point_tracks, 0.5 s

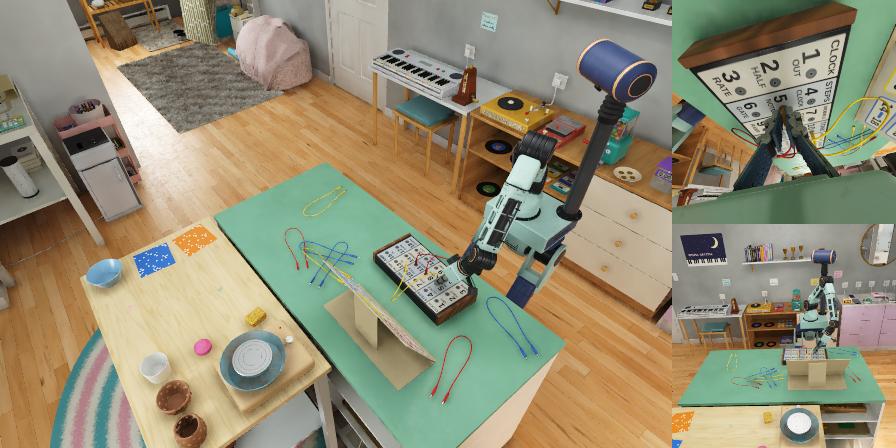R 380 205 1580, -24 36 90, -82 42 -39, 7. Base. Camera 1342, -6 -73 -68
0: (455.6, 270.6, 1.471)
1: (442.2, 277.5, 1.585)
2: (436.7, 281.1, 1.574)
base: (0.000, 0.000, 0.000)

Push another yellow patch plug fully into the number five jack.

0: (455.3, 271.6, 1.476)
1: (441.6, 279.2, 1.588)
2: (437.6, 281.8, 1.580)
